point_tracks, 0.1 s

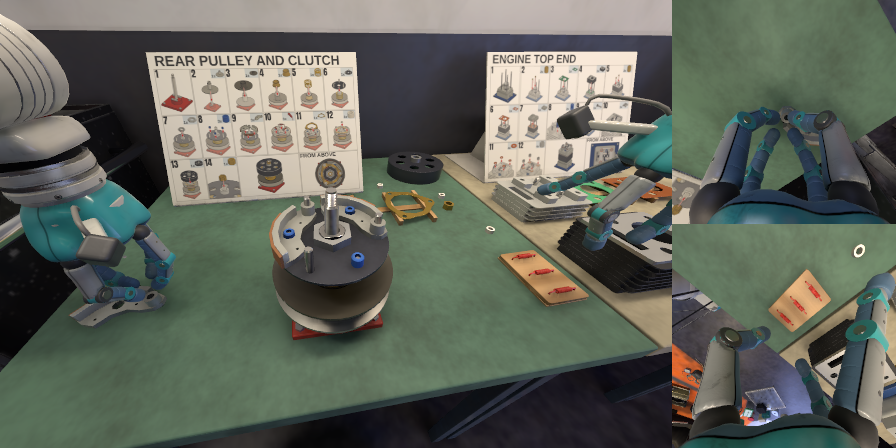R 310 14 246, 0 81 58, 99 -10 14, 43, tips 0 -29 123, 94 0 110, 0 28 123, -96 0 108. L -235 70 273, 1 79 61, 8 61 -79, 17, tips 0 15 123, 15 0 123, 0 -16 124, -15 0 124. Base. Head -9 38. Camera 271, 0 -79 -62
0: (730.8, 116.5, 0.175)
1: (593.8, 238.8, 0.241)
2: (640.7, 232.6, 0.250)
3: (0.000, -0.029, 0.123)
4: (0.094, 0.000, 0.110)
5: (0.000, 0.028, 0.123)
6: (-0.096, 0.000, 0.108)
10: (70.2, 195.0, 0.199)
11: (132.4, 293.7, 0.258)
12: (150.9, 268.7, 0.287)
13: (0.000, 0.015, 0.123)
14: (0.015, 0.000, 0.123)
15: (0.000, -0.016, 0.124)
16: (-0.015, 0.000, 0.124)
base: (0.000, 0.000, 0.000)
head: (-0.163, 0.664)

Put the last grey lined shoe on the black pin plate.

0: (731.3, 116.6, 0.175)
1: (594.0, 238.9, 0.241)
2: (641.1, 232.7, 0.250)
4: (0.096, 0.000, 0.108)
10: (65.4, 199.8, 0.201)
11: (127.3, 296.8, 0.259)
12: (147.5, 271.8, 0.289)
14: (0.014, 0.000, 0.123)
